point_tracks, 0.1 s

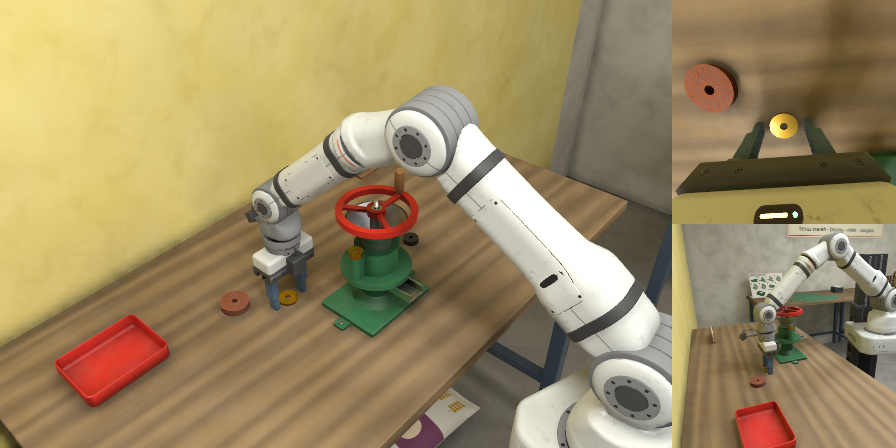R -92 135 1281, 4 80 60, 69 -45 56, 57. Base. Camera 1709, -3 -80 -60
0: (281.6, 244.3, 1.209)
1: (272.0, 303.6, 1.259)
2: (301.5, 283.0, 1.302)
base: (0.000, 0.000, 0.000)

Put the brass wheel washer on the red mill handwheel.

0: (281.5, 244.0, 1.208)
1: (279.7, 297.9, 1.270)
2: (294.0, 287.9, 1.291)
